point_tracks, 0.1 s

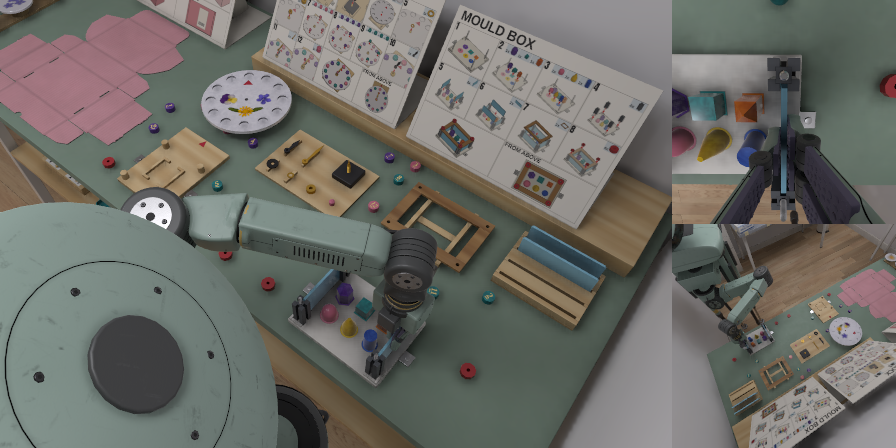R 106 194 994, 0 58 81, 78 51 -37, 4. Base. Camera 987, 0 -58 -81
0: (401.7, 301.3, 0.897)
1: (389.8, 329.4, 0.999)
2: (400.8, 337.2, 0.990)
base: (0.000, 0.000, 0.000)

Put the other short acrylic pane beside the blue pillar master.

0: (401.6, 301.6, 0.897)
1: (387.2, 327.8, 1.001)
2: (403.4, 339.3, 0.989)
